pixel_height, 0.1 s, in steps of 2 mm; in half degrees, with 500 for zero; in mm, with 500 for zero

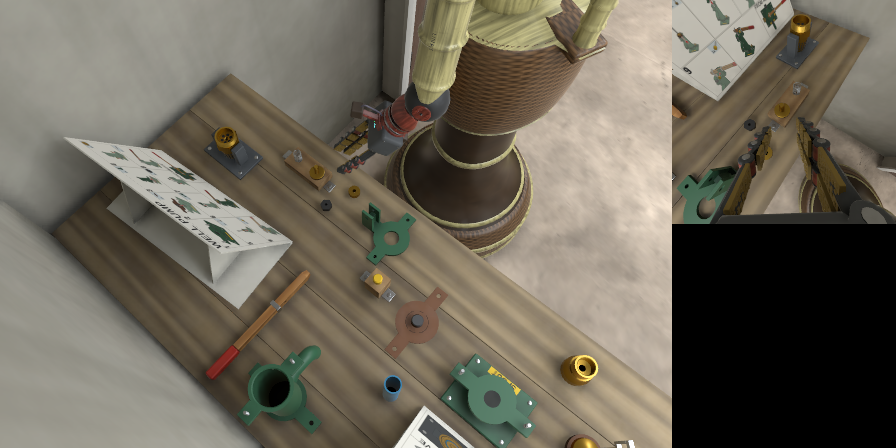R -41 1074 620, -57 82 5, 8 -1 100, 40. Camera 1975, -5 92 39, 100 6 0

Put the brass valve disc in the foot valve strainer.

R342157449500500500486
